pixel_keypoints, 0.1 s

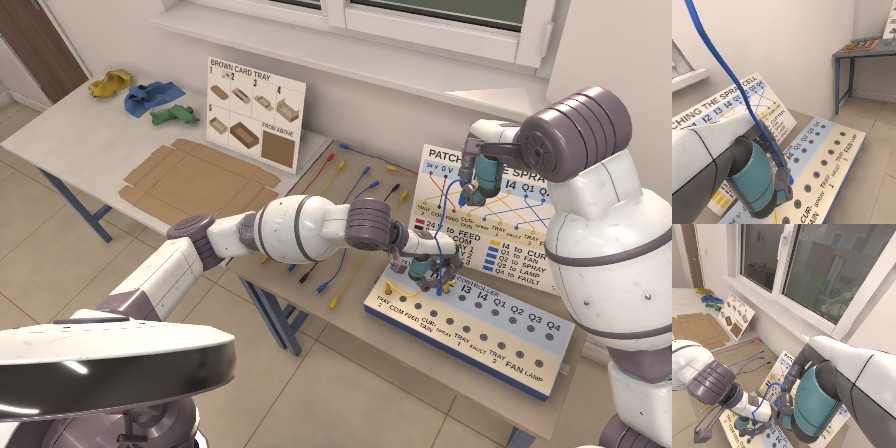R 213 -56 738, -13 60 79, 6 -79 61, 0, tips 24 45 134, 28 65 136, 9 55 79. L 227 130 1000, 25 76 60, -88 43 -19, 0, tips 24 -47 134, 28 -64 136, 9 -54 87. Base. Camera 1084, -14 -61 -78

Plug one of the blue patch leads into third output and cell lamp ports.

R660363500630456498629438502t501506497i501494497m500500500 Lt500495498i501505497m500500496 B500500500
